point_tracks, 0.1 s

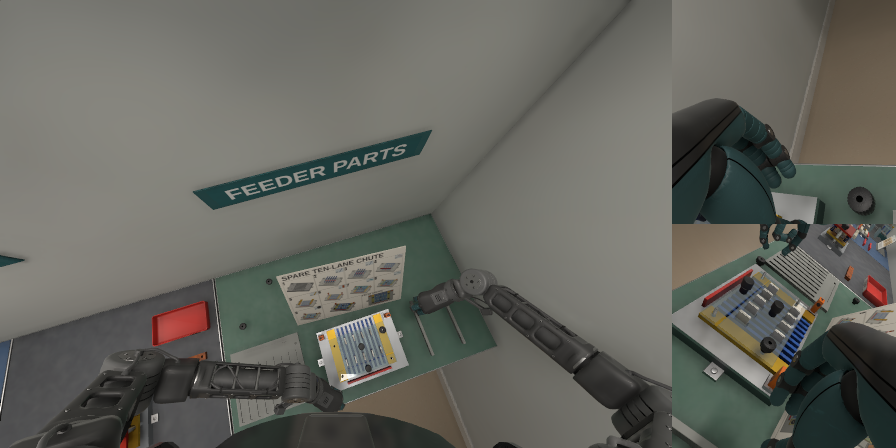R 301 280 807, 0 36 93, -93 35 -13, 28, tips 15 25 124, 24 68 125, 7 69 125, -10 40 66. L -27 549 757, 0 36 93, -80 -56 21, 36, tips 15 -21 124, 23 -72 125, 6 -72 125, -10 -40 66. Base. Head 0 69. Camera 993, 0 -36 -93
0: (436.3, 302.7, 0.696)
1: (428.5, 301.5, 0.811)
2: (416.3, 307.0, 0.804)
3: (0.015, 0.025, 0.124)
4: (0.024, 0.068, 0.125)
5: (0.007, 0.069, 0.125)
6: (-0.010, 0.040, 0.066)
10: (325.4, 406.8, 0.645)
11: (320.0, 386.7, 0.763)
12: (333.7, 398.9, 0.751)
13: (0.015, -0.021, 0.124)
14: (0.023, -0.072, 0.125)
15: (0.006, -0.072, 0.125)
16: (-0.010, -0.040, 0.066)
base: (0.000, 0.000, 0.000)
head: (0.000, 1.201)

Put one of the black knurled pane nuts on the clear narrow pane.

0: (436.5, 302.7, 0.695)
1: (428.7, 301.5, 0.811)
2: (416.5, 307.0, 0.804)
3: (0.015, 0.026, 0.124)
10: (319.5, 411.5, 0.658)
11: (315.2, 390.3, 0.776)
12: (327.7, 403.8, 0.763)
16: (-0.010, -0.041, 0.065)
head: (0.002, 1.198)
